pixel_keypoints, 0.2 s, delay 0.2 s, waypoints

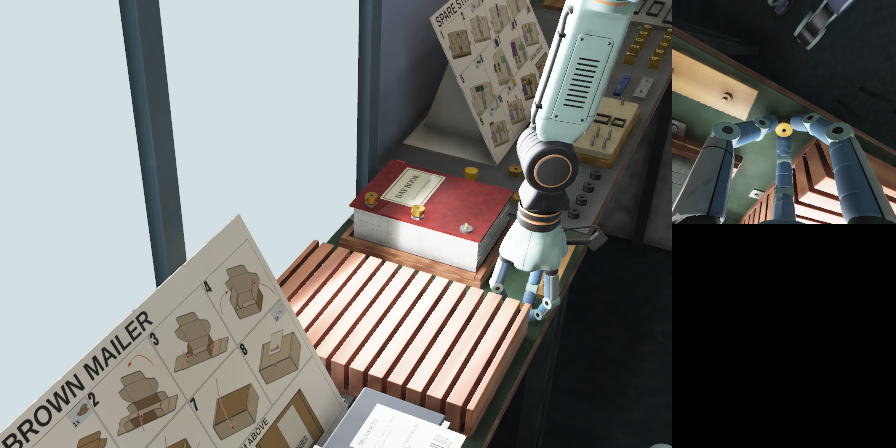R 279 120 1395, -1 83 55, -46 49 -74, 18, tips 0 -17 146, 15 9 147, -14 9 147. Base. Camera 894, 0 -83 -56

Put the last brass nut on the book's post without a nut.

R697518499690613495685624504t500508496i489494494m511493494 B500500500
